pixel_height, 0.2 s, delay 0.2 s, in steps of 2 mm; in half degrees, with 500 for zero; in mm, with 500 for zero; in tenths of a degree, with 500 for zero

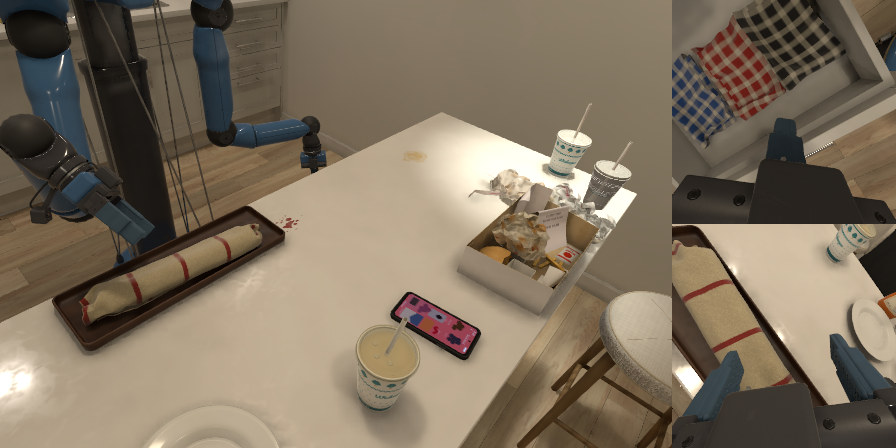R -295 510 577, 75 62 -23, 21 -56 -80, 94. L 8 933 1403, 17 97 -17, -99 16 -4, 0. Base. Camera 1560, 6 63 78, 100 -9 0

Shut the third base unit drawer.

L307178312490472502500 B500500500
